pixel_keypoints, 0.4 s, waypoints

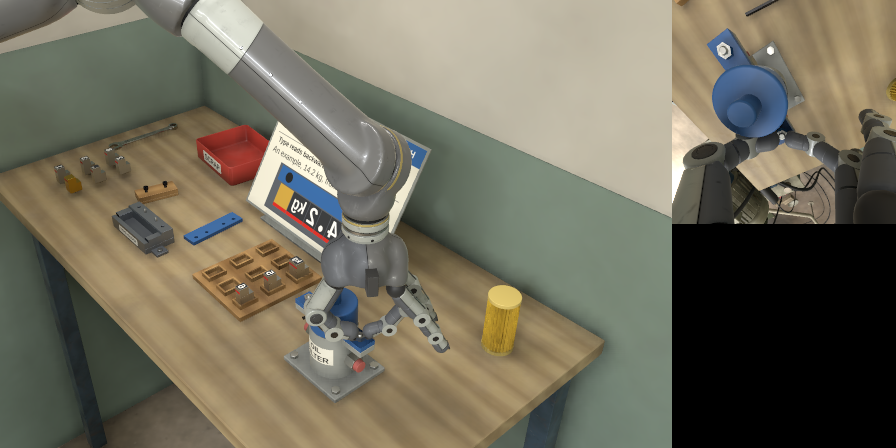R 36 155 1057, 0 83 56, 99 -7 11, 6, tips 0 -18 158, 30 104 172, 0 11 161, -30 106 172. Base. Camera 818, 0 -83 -56

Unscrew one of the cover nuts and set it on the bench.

R526560502520668497529657506t500505497i500494503m500489494r500493503 B499500500
